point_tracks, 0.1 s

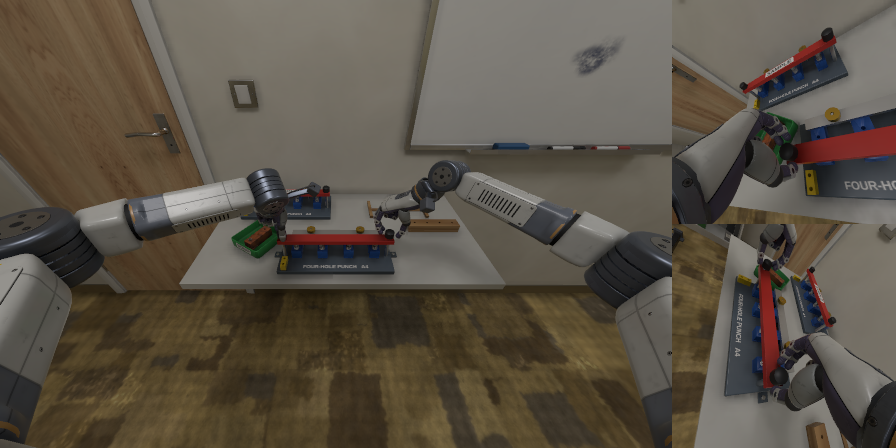R 157 22 668, 0 78 62, -86 -31 40, 35, tips 15 22 124, 23 71 125, 6 72 126, -10 40 66, -21 39 60. L -159 23 669, 1 78 62, 35 58 -74, 35, tips 15 -22 124, 24 -72 126, 7 -71 125, -10 -40 66, -21 -39 60. Base. Head 0 38. Camera 528, 0 -79 -62
0: (395.6, 194.8, 0.593)
1: (398.2, 233.5, 0.657)
2: (380.1, 227.4, 0.679)
3: (0.015, 0.022, 0.124)
4: (0.023, 0.071, 0.125)
5: (0.006, 0.072, 0.126)
6: (-0.010, 0.040, 0.066)
7: (-0.021, 0.039, 0.060)
10: (273.0, 195.3, 0.594)
11: (281.8, 236.7, 0.649)
12: (278.6, 225.2, 0.689)
13: (0.015, -0.022, 0.124)
14: (0.024, -0.072, 0.126)
15: (0.007, -0.071, 0.125)
16: (-0.010, -0.040, 0.066)
17: (-0.021, -0.039, 0.060)
base: (0.000, 0.000, 0.000)
head: (0.003, 0.666)

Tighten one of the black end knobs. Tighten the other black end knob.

0: (395.5, 195.3, 0.594)
1: (398.1, 231.2, 0.667)
2: (379.8, 230.3, 0.670)
3: (0.015, 0.024, 0.124)
4: (0.023, 0.069, 0.125)
5: (0.006, 0.069, 0.126)
6: (-0.010, 0.040, 0.065)
10: (273.5, 195.3, 0.596)
11: (285.6, 235.1, 0.655)
12: (275.0, 227.0, 0.684)
13: (0.015, -0.024, 0.124)
14: (0.024, -0.069, 0.126)
15: (0.007, -0.069, 0.125)
